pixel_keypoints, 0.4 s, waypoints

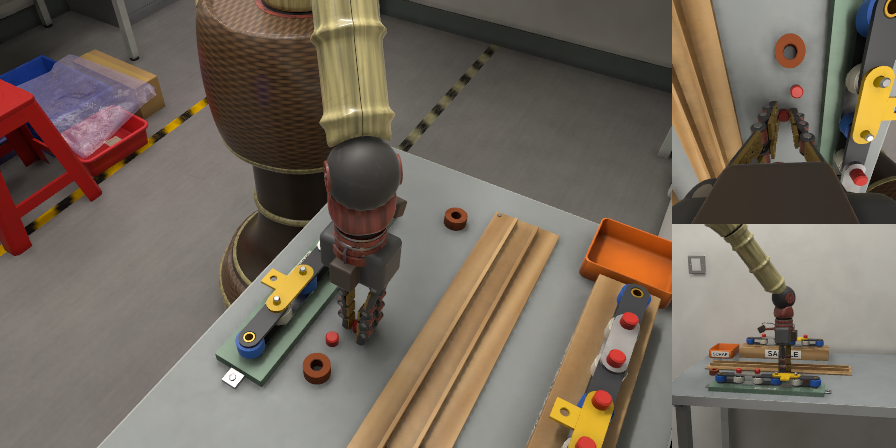R 32 139 815, 1 70 71, -84 -38 38, 18. Base. Camera 1481, -1 -70 -72

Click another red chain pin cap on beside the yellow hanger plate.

R511520471518614476502601472 B500500500
